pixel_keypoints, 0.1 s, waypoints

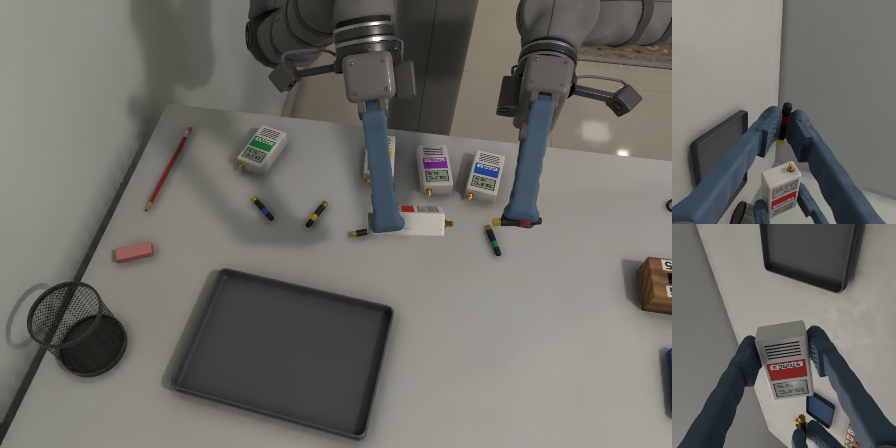R 54 -13 612, 14 97 20, 8 -21 97, 44. L 197 -13 607, -24 94 -24, -17 -28 -94, 6. Camera 680, -1 -57 -82

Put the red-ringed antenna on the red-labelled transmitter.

R543307503559481510556469493 L693337505676475494671485487
